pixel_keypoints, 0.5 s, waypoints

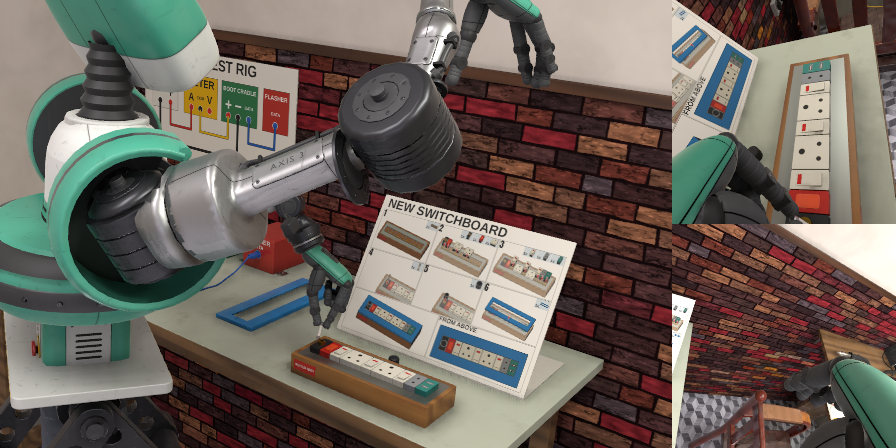R 202 -190 1074, -6 95 31, 92 -6 38, 96, tips 15 -12 123, 21 106 124, 4 106 125, -13 107 122, -28 104 102. L -22 178 1547, -20 97 11, -98 -21 7, 0, tips 16 -36 124, 17 -54 126, 7 -44 68, -10 -41 60, -21 -41 55. Base. Camera 744, 6 -95 -31

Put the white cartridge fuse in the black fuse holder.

R666139500 L500549500482641500492645500t501496499i501505499m500500500r500500500l500500499 B500500500
